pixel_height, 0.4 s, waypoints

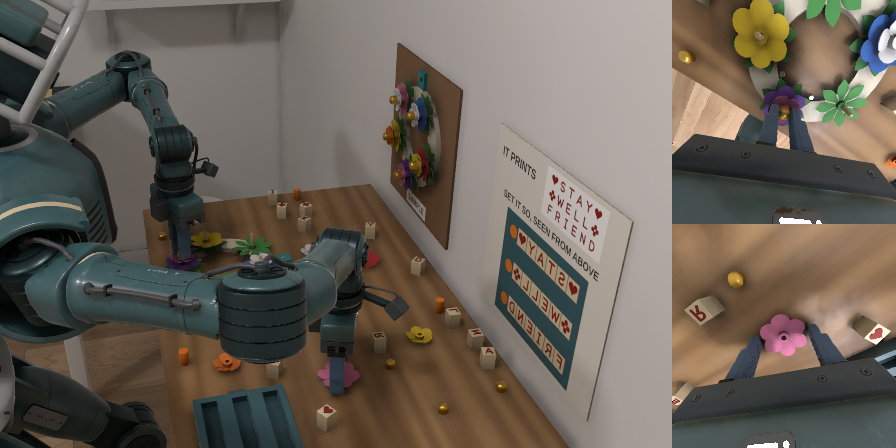R 13 737 893, -1 100 0, -8 0 -100, 66. L -274 701 1182, -1 100 0, 65 0 -76, 15. Base. Camera 753, 1 48 88, 100 -1 0

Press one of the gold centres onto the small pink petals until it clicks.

R338370012500499500500 L180250050499498500493 B500500500
